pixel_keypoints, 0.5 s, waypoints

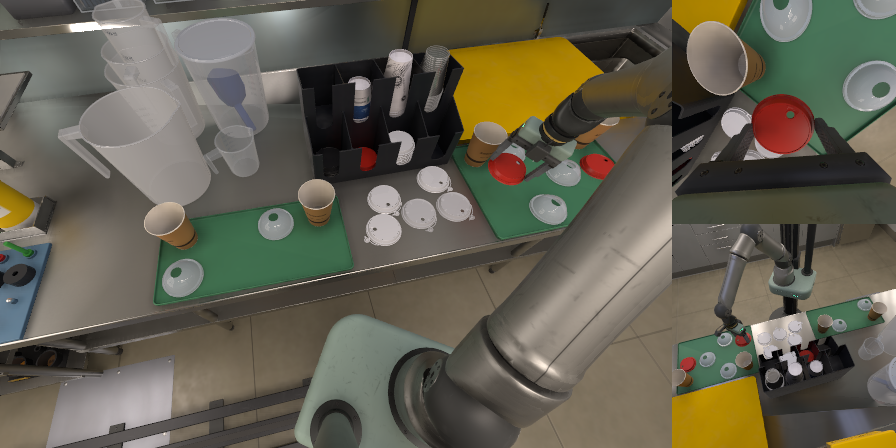R 447 -148 716, -13 36 92, 81 57 -11, 88. Base. Head 20 60. Camera 672, 0 -50 -87

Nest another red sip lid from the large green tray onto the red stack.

R629339452590360469613409462 B500500500
